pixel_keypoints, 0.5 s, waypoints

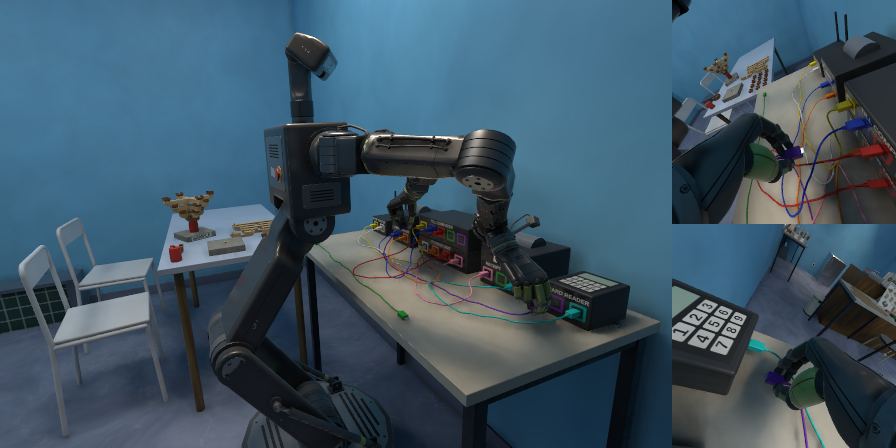R 458 191 818, 23 95 20, 16 16 -97, 9, tips 15 34 124, 24 59 126, 5 57 124, -11 43 56, -22 42 51. L 229 5 1162, 15 91 39, 59 23 -77, 9, tips 15 -37 124, 24 -62 126, 7 -60 125, -10 -43 56, -22 -42 51. Base. Camera 444, -5 -97 -24

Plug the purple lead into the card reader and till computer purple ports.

R692549503695619498701623508t503525490i498486495m500490495r500500500l501499501 L565449497571502500567500494t502481493i498511496m499510495r500500500l500500500
